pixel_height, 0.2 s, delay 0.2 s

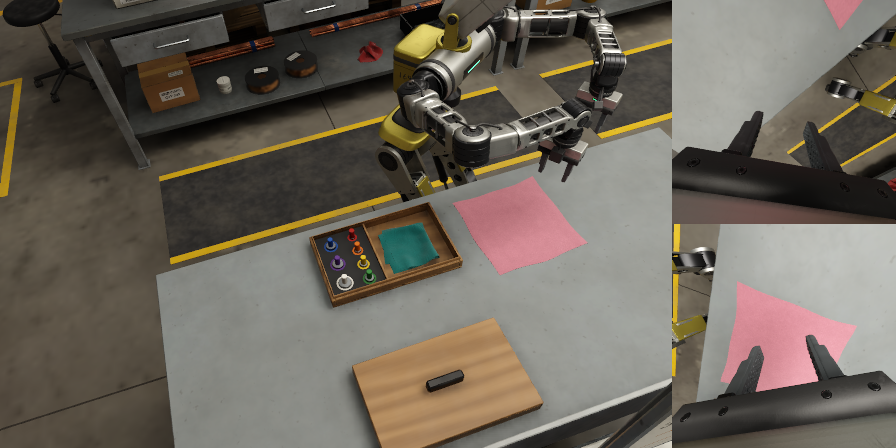R 529 1091 1019, 0 100 0, 79 0 -62, 56. L 679 1092 1212, -1 100 1, -79 -1 61, 54. Base. Camera 1238, -6 78 62, 100 8 0

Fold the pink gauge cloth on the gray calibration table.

R553171147500500500500 L586123146500500500500 B508499368
